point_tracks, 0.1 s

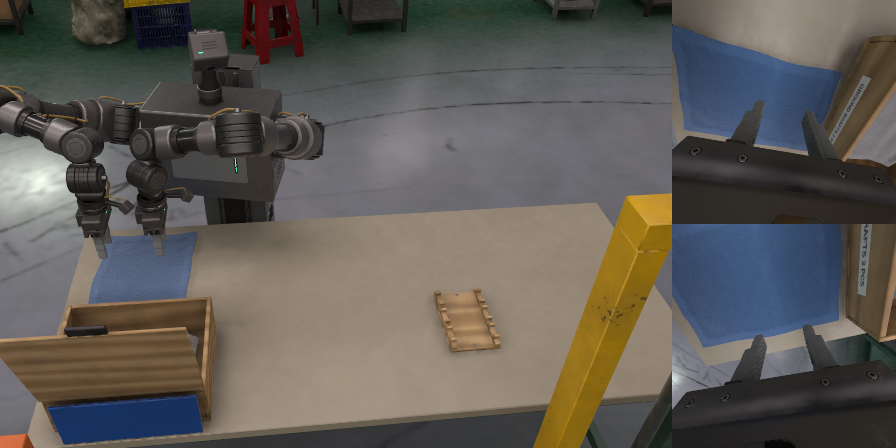R -587 57 1638, -1 79 61, 10 61 -78, 49. L -448 50 1651, -1 79 62, 11 62 -78, 50. Base. Camera 1259, 1 -78 -63
0: (93.6, 207.5, 1.565)
1: (106.3, 236.9, 1.665)
2: (101.4, 254.2, 1.611)
10: (152.3, 205.0, 1.577)
11: (158.6, 251.5, 1.624)
12: (161.4, 234.1, 1.678)
base: (0.000, 0.000, 0.000)

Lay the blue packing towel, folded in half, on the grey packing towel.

0: (95.9, 205.2, 1.594)
1: (108.2, 234.0, 1.696)
2: (103.6, 251.1, 1.642)
10: (153.9, 203.0, 1.606)
11: (159.9, 248.5, 1.654)
12: (162.6, 231.3, 1.708)
